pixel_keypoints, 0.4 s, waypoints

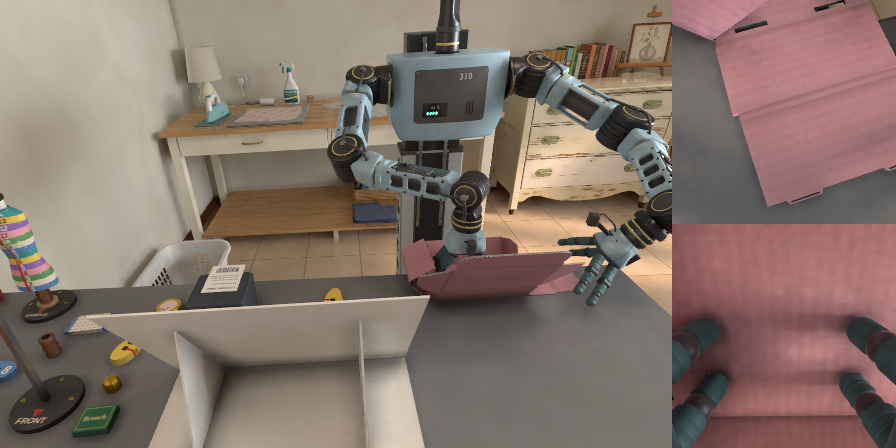R 290 125 907, 7 88 46, 100 -6 -3, 70, tips 19 -44 131, 19 42 131, -19 42 131, -19 -43 131. L 516 108 869, -59 60 54, 30 -46 83, 112, tips 18 95 112, 19 -94 113, -19 -94 113, -19 94 113. Base. Camera 1332, -6 -88 -47

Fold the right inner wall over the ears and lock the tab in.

R627517505605585505641582505t499502501i500500500m500500500r500501500 L756535518703557514710605523i500500500m500500500r500500500 B500500500
